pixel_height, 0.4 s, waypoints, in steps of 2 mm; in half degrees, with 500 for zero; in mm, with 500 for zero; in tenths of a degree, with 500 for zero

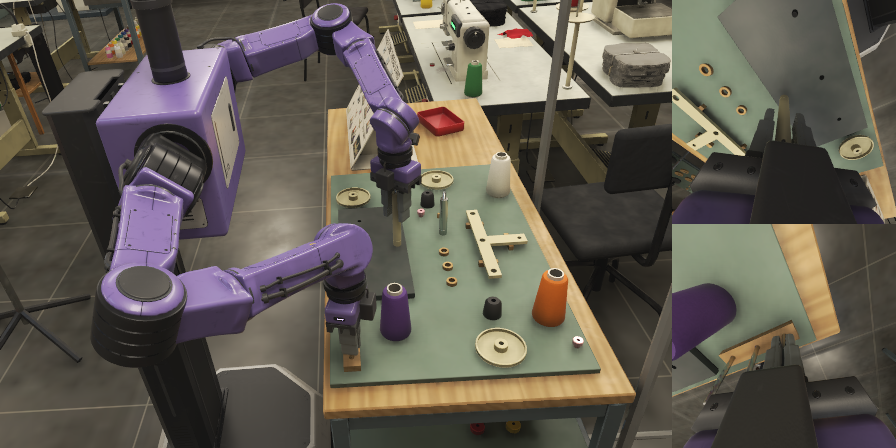R -32 730 686, 0 100 0, -25 0 -97, 7. L 76 671 1001, 0 100 0, -76 0 66, 28. Base. Camera 1589, -4 57 82, 100 8 0

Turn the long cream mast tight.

R350343429500500500493 L396211459500431500472 B500500500
